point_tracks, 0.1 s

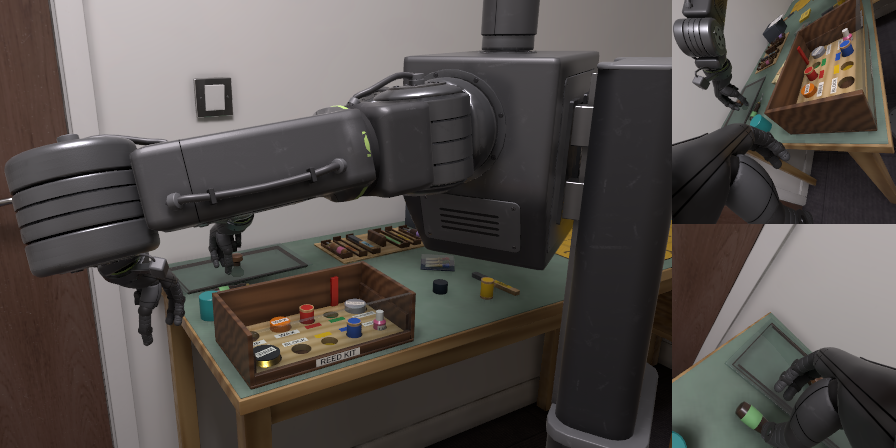R -225 83 1172, 1 95 30, -51 -26 82, 31, tips 12 18 104, 20 61 105, 5 61 106, -8 34 55, -18 33 50. L -253 150 847, -1 96 27, -28 26 -93, 53, tips 13 -6 104, 20 -72 105, 6 -72 105, -8 -33 56, -18 -33 49. Base. Camera 500, 0 -95 -31
0: (219.0, 206.8, 1.136)
1: (227.4, 268.4, 1.151)
2: (218.6, 260.3, 1.193)
3: (0.012, 0.018, 0.104)
4: (0.020, 0.061, 0.105)
5: (0.005, 0.061, 0.106)
6: (-0.008, 0.034, 0.055)
7: (-0.018, 0.033, 0.050)
10: (154.4, 247.7, 0.815)
11: (146.0, 337.4, 0.813)
12: (173.9, 316.2, 0.881)
13: (0.013, -0.006, 0.104)
14: (0.020, -0.072, 0.105)
15: (0.006, -0.072, 0.105)
16: (-0.008, -0.033, 0.056)
17: (-0.018, -0.033, 0.049)
base: (0.000, 0.000, 0.000)

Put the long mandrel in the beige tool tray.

0: (219.7, 212.0, 1.140)
1: (227.8, 273.0, 1.157)
2: (219.5, 265.3, 1.196)
3: (0.013, 0.021, 0.104)
4: (0.020, 0.059, 0.105)
5: (0.005, 0.059, 0.106)
10: (154.4, 247.6, 0.815)
11: (146.1, 337.3, 0.814)
12: (173.8, 316.3, 0.881)
16: (-0.008, -0.034, 0.055)
